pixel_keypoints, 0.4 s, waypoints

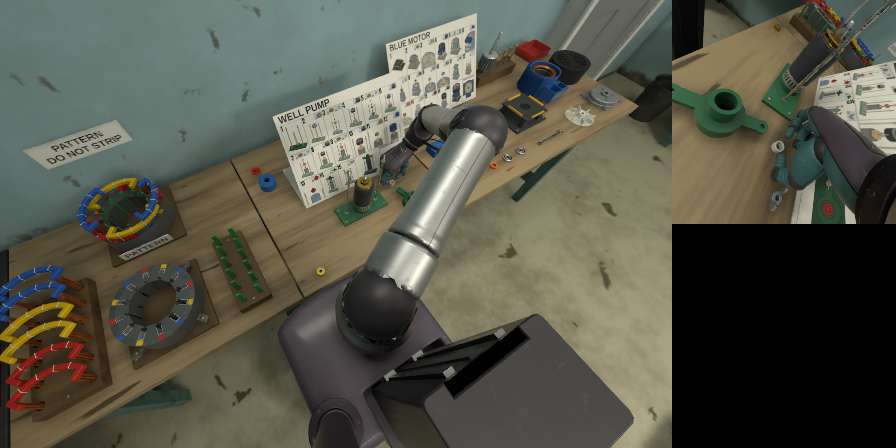R 193 -151 969, 0 50 87, -86 44 -25, 15, tips 18 26 106, 17 68 107, 6 44 74, -10 40 66, -22 39 59. Base. Head -31 60. Camera 779, 0 -50 -87

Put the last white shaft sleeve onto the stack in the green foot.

R561403512t500500500i500500500m500500500r500500500l500500500 B500500500
